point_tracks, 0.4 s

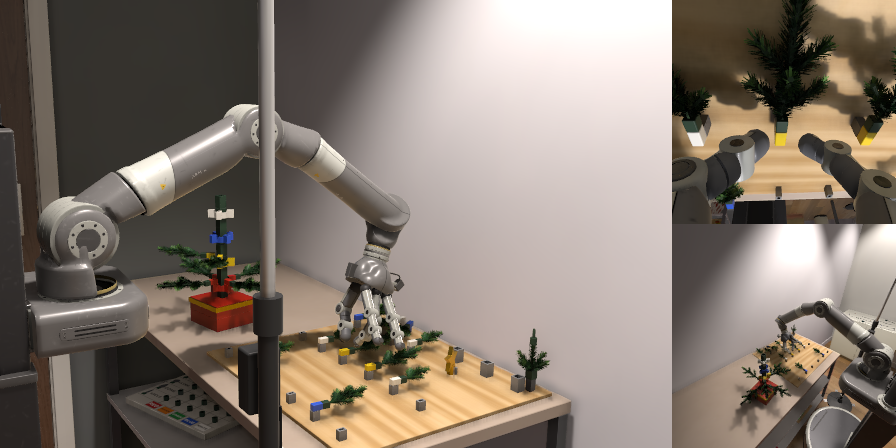R 38 247 1743, -28 95 -9, 57 9 -81, 25, tips 0 -25 176, 30 124 157, 0 23 178, -30 122 159. Base. Camera 1436, 1 -98 -21
0: (367.2, 282.1, 1.754)
1: (346.1, 331.7, 1.762)
2: (358.2, 336.0, 1.725)
3: (0.000, -0.025, 0.176)
4: (0.030, 0.124, 0.157)
5: (0.000, 0.023, 0.178)
6: (-0.030, 0.122, 0.159)
base: (0.000, 0.000, 0.000)

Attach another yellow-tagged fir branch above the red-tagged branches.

0: (366.8, 289.3, 1.757)
1: (346.8, 339.2, 1.761)
2: (356.8, 342.8, 1.731)
3: (0.000, -0.021, 0.176)
4: (0.030, 0.124, 0.158)
5: (0.000, 0.019, 0.178)
6: (-0.030, 0.125, 0.157)
